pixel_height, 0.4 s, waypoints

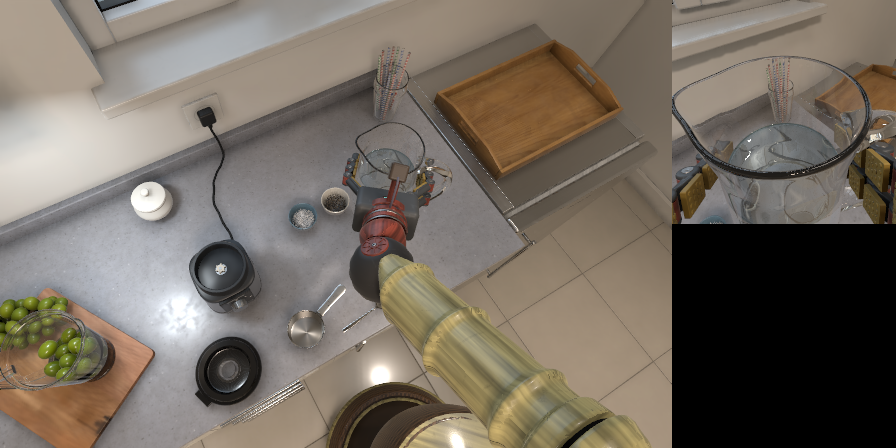R 117 646 391, 15 50 85, 99 0 -17, 105. Camera 964, 3 92 39, 100 -4 0

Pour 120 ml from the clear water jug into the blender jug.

R336188318500485500490
